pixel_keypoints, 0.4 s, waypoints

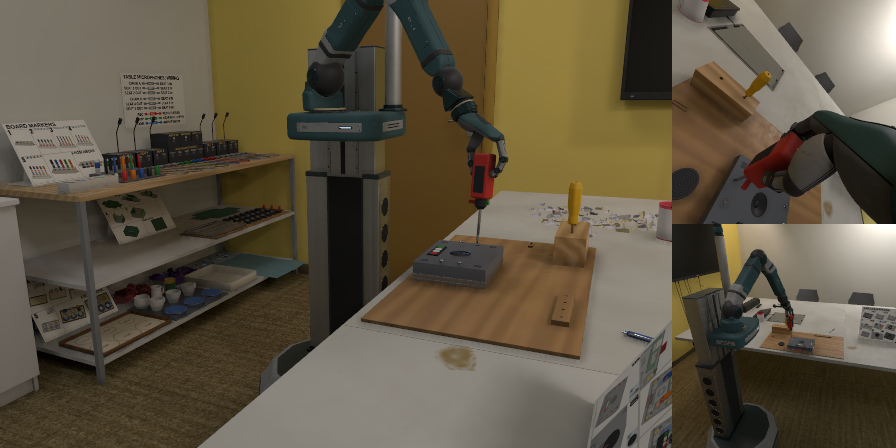R 356 -127 1349, -8 99 13, 80 15 -59, 36, tips 19 21 124, 23 72 125, 6 71 125. Base. Camera 416, -1 -97 -22

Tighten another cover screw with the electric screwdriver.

R651343496637417495653420500t500533489i498483496m499486495 B500500500
